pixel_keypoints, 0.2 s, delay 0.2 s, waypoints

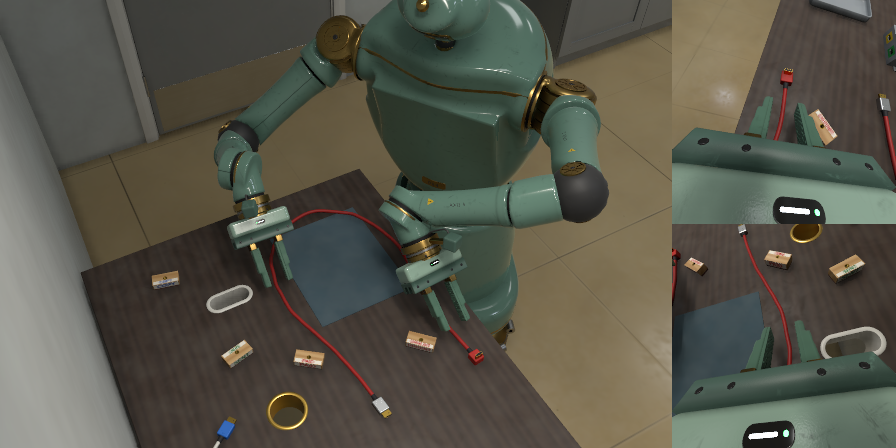R -109 98 1319, 33 94 1, -91 32 -26, 31. L 206 167 1251, 41 91 2, -86 39 -32, 32. Camera 1075, -2 -68 -74

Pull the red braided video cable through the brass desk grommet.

R420490504452574503430587504 L588549503604650503626633502
